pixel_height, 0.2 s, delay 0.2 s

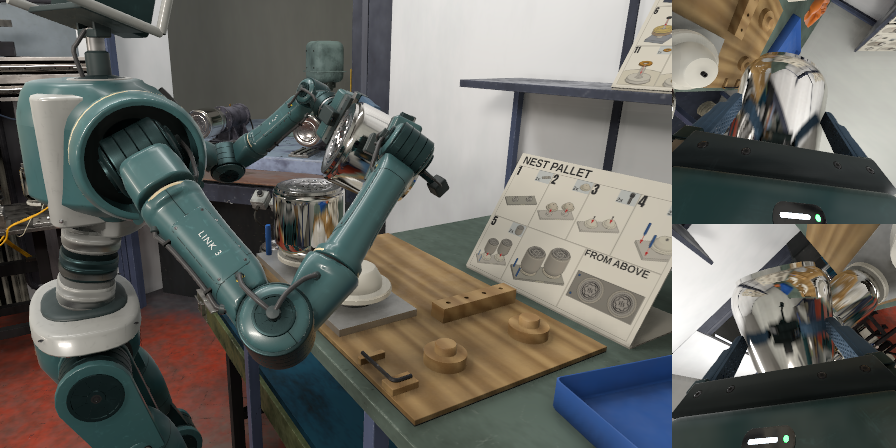R 85 179 935, -7 22 97, -42 88 -23, 110. L 61 176 1072, 54 39 -75, 46 -88 -13, 110. Base. Camera 497, 0 31 95, 100 0 0

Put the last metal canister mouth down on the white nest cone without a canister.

R372167299493501549500 L357150309515472544500 B500500500
